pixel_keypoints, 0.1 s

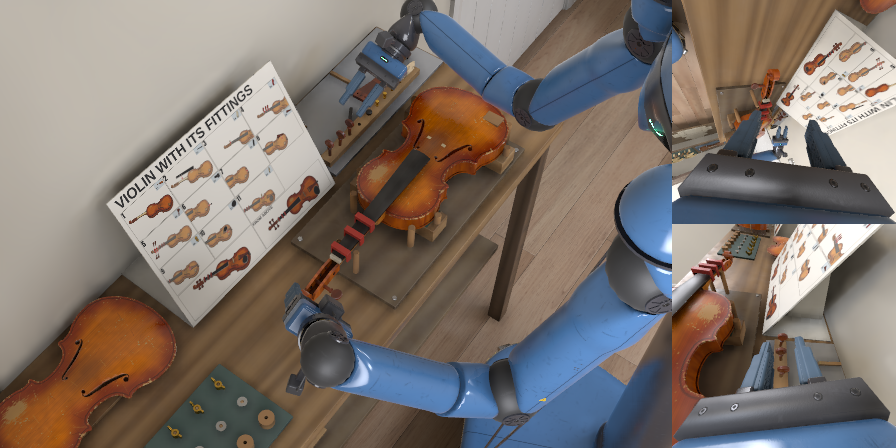R 34 -238 1891, -59 81 5, -80 -59 6, 31. L -39 129 1513, -12 -26 96, -80 -54 -25, 63. Base. Camera 2378, -2 -57 -82

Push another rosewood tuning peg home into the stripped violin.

R553254516526335513507311515 L483659500 B500500500
